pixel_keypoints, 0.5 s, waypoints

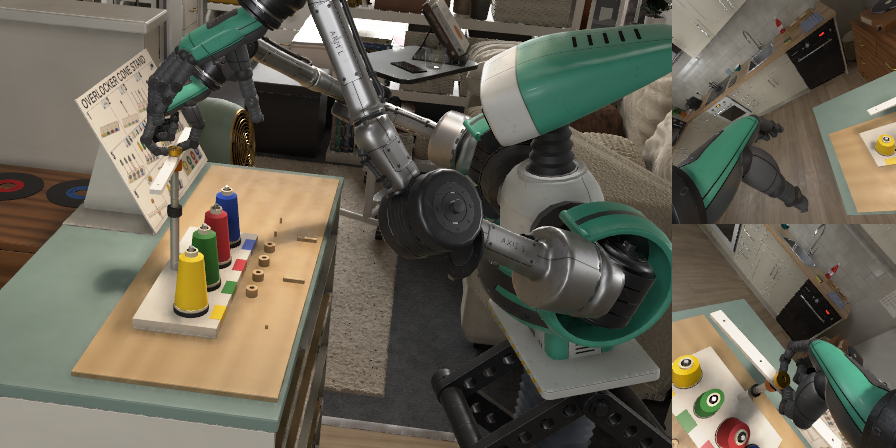R -275 -115 1420, -7 90 42, -97 4 -25, 4, tips 9 33 107, 26 60 107, 7 44 71, -10 42 64, -22 40 58. L -157 -137 1038, -8 90 43, 99 1 17, 96, tips 15 12 123, 21 -106 124, 4 -106 125, -13 -107 122, -28 -104 102. Base. Camera 1627, 8 -90 -43

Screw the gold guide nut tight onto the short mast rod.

R336294500343397499332398500t511506496i494494496m500500499r500500500l500500500 L374186500 B500500500
